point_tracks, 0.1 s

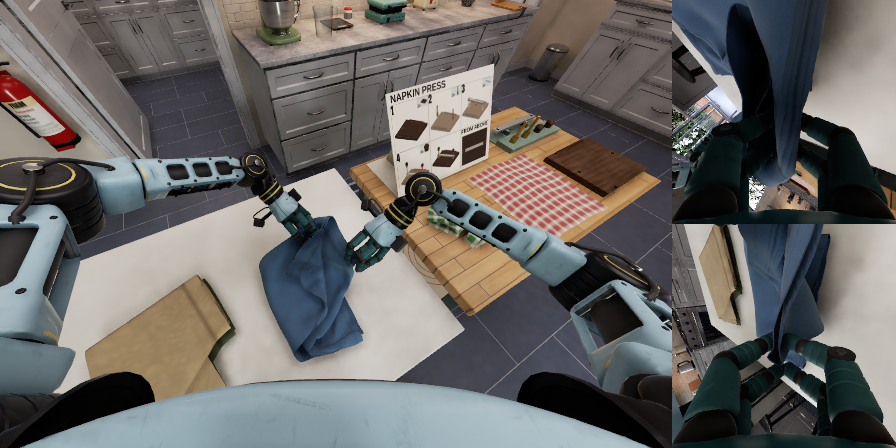R 47 90 532, -58 72 38, 62 8 78, 0, tips 19 -10 130, 19 5 127, -19 5 128, -19 -5 128. L -69 25 615, 61 68 41, -16 -40 90, 0, tips 18 9 128, 19 -8 128, -19 -10 130, -19 7 128. Base. Head 0 54. Camera 621, 0 -58 -81
0: (388.8, 224.4, 0.486)
1: (352.5, 261.1, 0.524)
2: (357.1, 260.7, 0.540)
3: (0.019, -0.010, 0.130)
4: (0.019, 0.005, 0.127)
5: (-0.019, 0.005, 0.128)
6: (-0.019, -0.005, 0.128)
10: (278.5, 200.5, 0.566)
11: (309.4, 230.6, 0.624)
12: (309.8, 233.9, 0.606)
13: (0.018, 0.009, 0.128)
14: (0.019, -0.008, 0.128)
15: (-0.019, -0.010, 0.130)
16: (-0.019, 0.007, 0.128)
base: (0.000, 0.000, 0.000)
head: (0.000, 0.949)

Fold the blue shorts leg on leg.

0: (386.5, 219.5, 0.460)
1: (349.0, 258.5, 0.500)
2: (354.1, 258.0, 0.516)
3: (0.019, 0.012, 0.117)
4: (0.019, -0.021, 0.109)
5: (-0.019, -0.022, 0.109)
6: (-0.019, 0.022, 0.109)
10: (269.6, 199.2, 0.554)
11: (305.4, 228.0, 0.606)
12: (305.1, 231.4, 0.588)
13: (0.018, -0.010, 0.118)
14: (0.019, 0.021, 0.109)
15: (-0.019, 0.022, 0.108)
16: (-0.019, -0.022, 0.108)
head: (-0.002, 0.948)
